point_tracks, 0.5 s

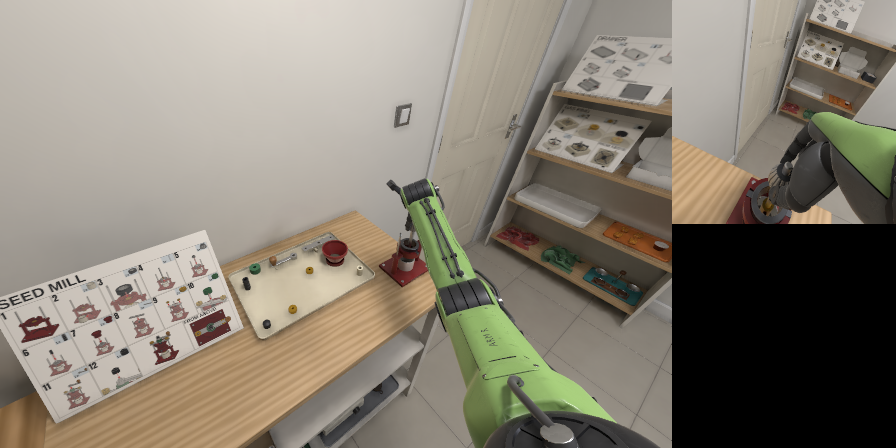R 241 3 864, -16 62 77, 80 -38 46, 15, tips 15 28 124, 16 70 125, 6 45 63, -10 43 56. Base. Camera 1581, 0 -80 -61
0: (428.1, 197.5, 0.771)
1: (408.4, 226.0, 0.856)
2: (415.8, 221.8, 0.872)
3: (0.015, 0.028, 0.124)
4: (0.016, 0.070, 0.125)
5: (0.006, 0.045, 0.063)
6: (-0.010, 0.043, 0.056)
base: (0.000, 0.000, 0.000)

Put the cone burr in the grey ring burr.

0: (426.3, 211.1, 0.795)
1: (407.9, 235.6, 0.885)
2: (412.2, 233.2, 0.894)
3: (0.016, 0.038, 0.122)
4: (0.017, 0.060, 0.123)
